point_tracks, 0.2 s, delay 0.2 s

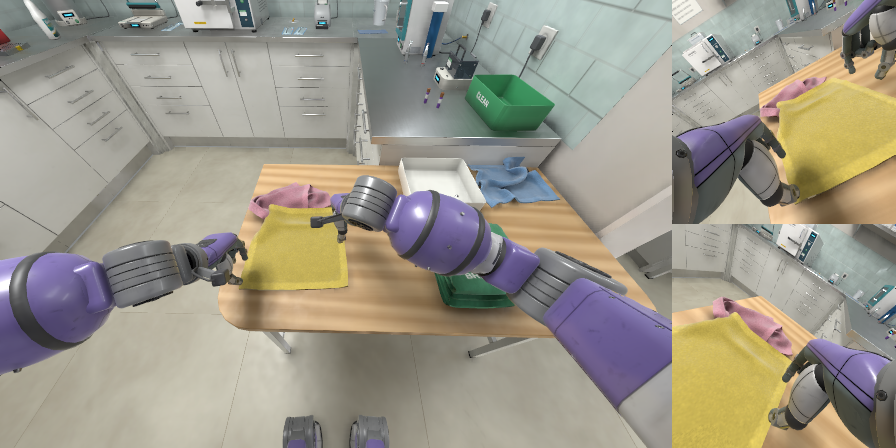R 6 12 558, -7 63 77, -16 -77 61, 27, tips 15 18 124, 15 76 125, 6 43 74, -10 40 66. L -213 98 504, 10 61 78, 4 78 -62, 27, tips 15 -18 124, 15 -76 125, 7 -43 74, -10 -40 66. Base. Head 0 52. Camera 1310, 0 -62 -78
0: (342.0, 192.6, 0.465)
1: (338.9, 235.6, 0.543)
2: (335.8, 220.7, 0.572)
3: (0.015, 0.018, 0.124)
4: (0.015, 0.076, 0.125)
5: (0.006, 0.043, 0.074)
6: (-0.010, 0.040, 0.066)
10: (211.5, 236.5, 0.410)
11: (237.7, 276.5, 0.489)
12: (242.4, 257.5, 0.518)
13: (0.015, -0.018, 0.124)
14: (0.015, -0.076, 0.125)
15: (0.007, -0.043, 0.074)
16: (-0.010, -0.040, 0.066)
base: (0.000, 0.000, 0.000)
head: (-0.002, 0.902)

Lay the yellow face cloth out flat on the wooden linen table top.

0: (332.7, 171.1, 0.504)
1: (332.6, 214.0, 0.583)
2: (329.2, 201.2, 0.612)
6: (-0.010, 0.040, 0.067)
10: (211.4, 236.5, 0.410)
11: (237.6, 276.6, 0.489)
12: (242.4, 257.4, 0.519)
